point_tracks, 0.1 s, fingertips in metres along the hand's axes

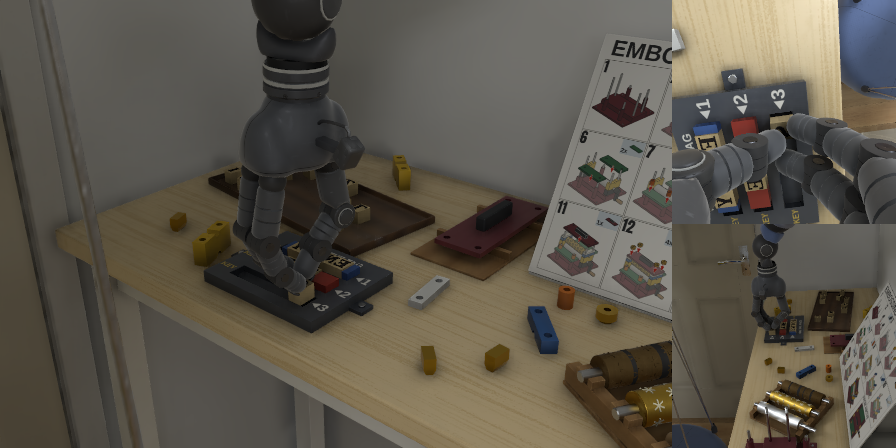R -39 41 784, -2 90 43, -80 25 -55, 0, tips 0 -10 175, 15 12 178, -15 4 176. Base. Camera 423, -2 -90 -43
0: (295.4, 151.1, 0.732)
1: (303.8, 261.1, 0.790)
2: (287.4, 266.6, 0.779)
3 thumb: (0.000, -0.010, 0.175)
4 index: (0.015, 0.012, 0.178)
5 middle: (-0.015, 0.004, 0.176)
base: (0.000, 0.000, 0.000)

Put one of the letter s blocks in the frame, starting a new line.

0: (297.6, 155.2, 0.733)
1: (305.8, 264.8, 0.790)
2: (289.5, 270.3, 0.779)
3 thumb: (0.000, -0.002, 0.172)
4 index: (0.015, 0.002, 0.174)
5 middle: (-0.015, 0.002, 0.175)
